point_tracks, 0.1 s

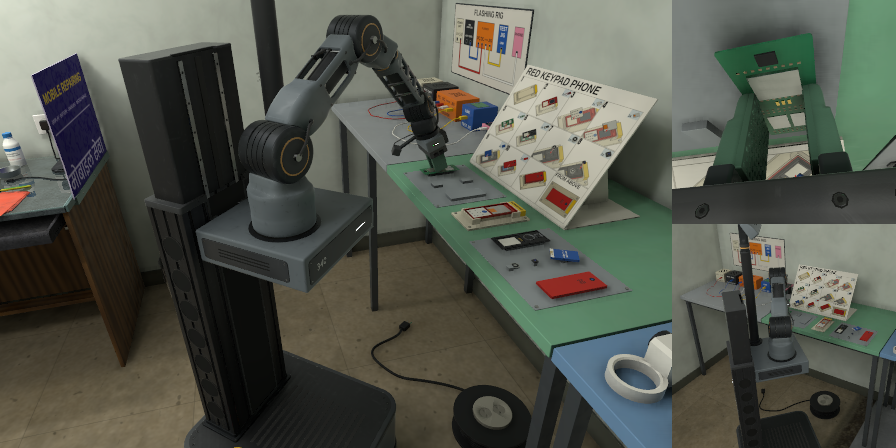R 304 -179 1367, 40 76 51, -21 -46 86, 27. Base. Camera 540, -6 -88 -48
0: (424.8, 128.1, 1.306)
1: (440.2, 165.8, 1.347)
2: (433.8, 160.3, 1.387)
base: (0.000, 0.000, 0.000)

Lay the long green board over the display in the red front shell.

0: (425.4, 124.1, 1.299)
1: (440.5, 162.1, 1.341)
2: (434.7, 156.9, 1.379)
